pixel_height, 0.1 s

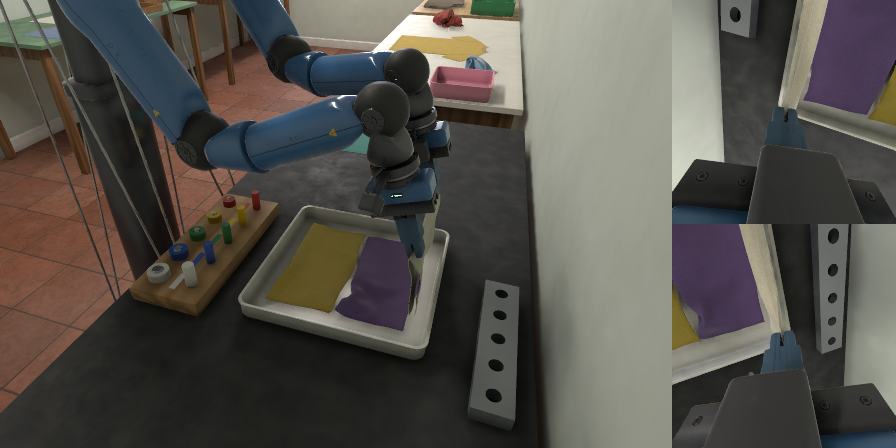R 126 428 544, 29 95 -10, 90 -31 -30, 2. L 183 428 719, 29 95 -10, -90 31 30, 3. Base. Camera 594, 0 58 82, 100 0 0

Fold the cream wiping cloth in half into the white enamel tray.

R414253152500500500498 L430195152500499500503 B500500500
